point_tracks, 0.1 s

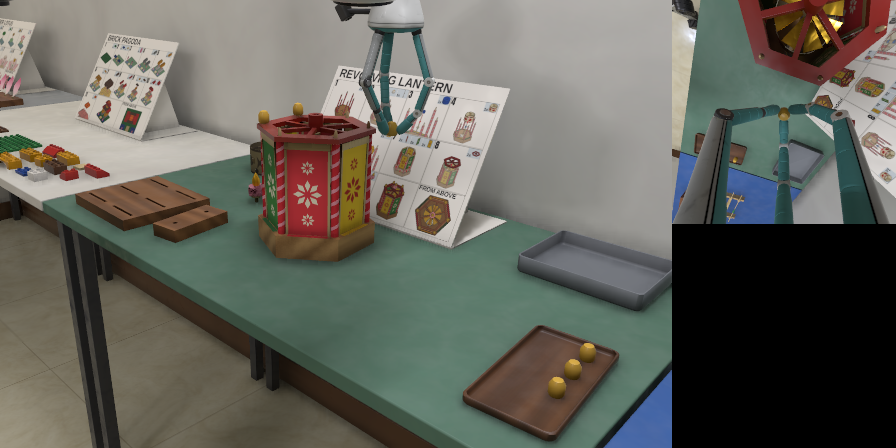R 87 -154 1005, -1 93 36, 76 -23 61, 15, tips 0 -14 199, 12 7 199, -12 7 200. Base. Camera 448, 1 -93 -36
0: (393.6, 46.0, 0.962)
1: (382.4, 126.4, 0.994)
2: (398.2, 123.4, 1.016)
3: (0.000, -0.014, 0.199)
4: (0.012, 0.007, 0.199)
5: (-0.012, 0.007, 0.200)
base: (0.000, 0.000, 0.000)

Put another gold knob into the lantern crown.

0: (374.4, 27.8, 1.011)
1: (367.7, 104.4, 1.048)
2: (376.5, 103.0, 1.060)
3: (0.000, -0.010, 0.198)
4: (0.007, 0.005, 0.198)
5: (-0.006, 0.004, 0.198)
